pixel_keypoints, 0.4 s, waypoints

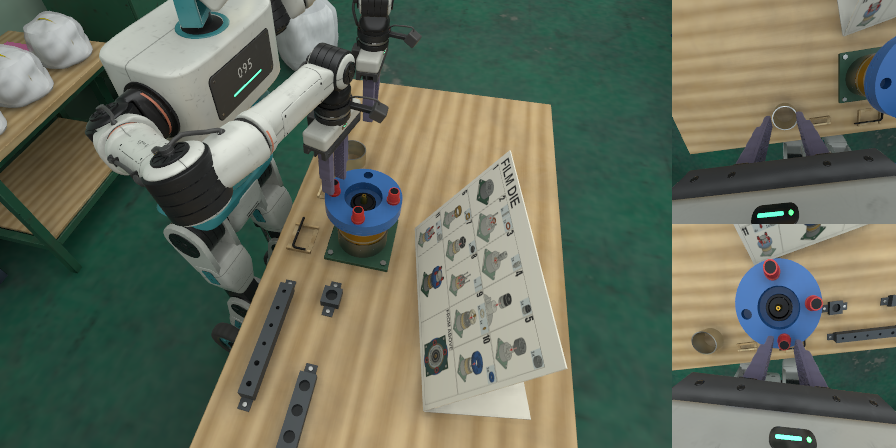R -3 -90 864, 2 61 79, -50 69 -52, 39. L 84 -279 1019, 3 62 79, -25 77 -59, 46. Base. Camera 824, -3 -61 -79

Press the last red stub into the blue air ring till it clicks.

R490373438501430445483457446 L535261499530340500536316500
